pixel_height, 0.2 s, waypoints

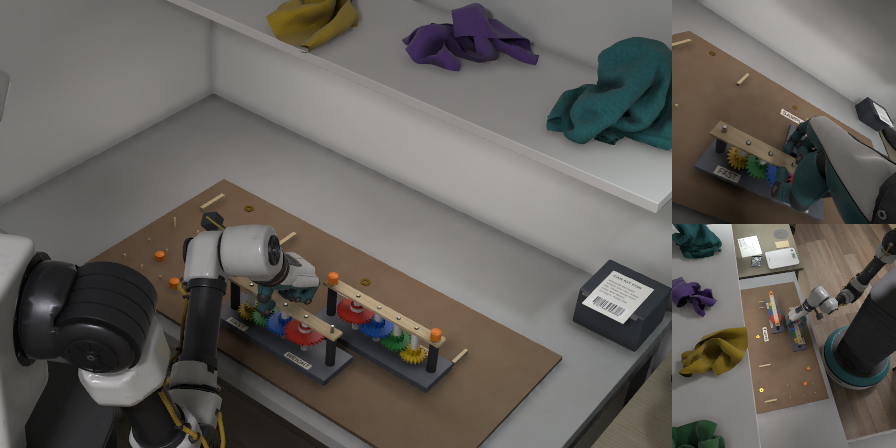R -31 1182 1365, -10 99 9, 67 0 75, 10, tips 16 29 107, 18 64 109, 6 45 63, -10 43 56, -22 42 51. Base. Camera 1263, 3 60 80, 100 -5 0

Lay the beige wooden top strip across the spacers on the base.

R278304081500500500510t499493501i499507500m500500504r501498503l500498502 B500500500
